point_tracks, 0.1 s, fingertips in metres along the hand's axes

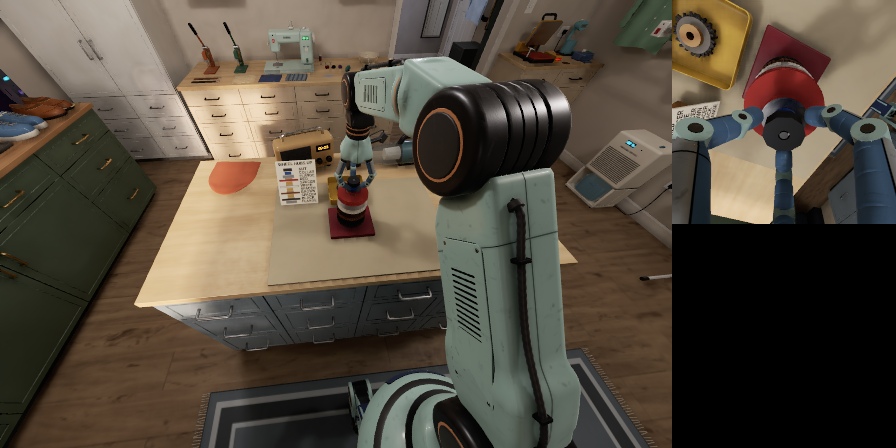R 55 -133 686, 0 63 78, 2 78 -63, 45, tips 0 -31 146, 26 15 146, -27 15 146. Base. Head -6 51. Camera 667, 0 -63 -78
0: (355.7, 143.9, 0.593)
1: (352.2, 172.6, 0.706)
2: (353.6, 186.6, 0.665)
3 thumb: (0.000, -0.031, 0.146)
4 index: (0.026, 0.015, 0.146)
5 middle: (-0.027, 0.015, 0.146)
base: (0.000, 0.000, 0.000)
head: (-0.109, 0.892)

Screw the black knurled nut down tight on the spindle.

0: (355.6, 143.9, 0.593)
1: (352.2, 173.2, 0.705)
2: (353.6, 185.9, 0.667)
3 thumb: (0.000, -0.027, 0.146)
4 index: (0.022, 0.013, 0.146)
5 middle: (-0.023, 0.013, 0.146)
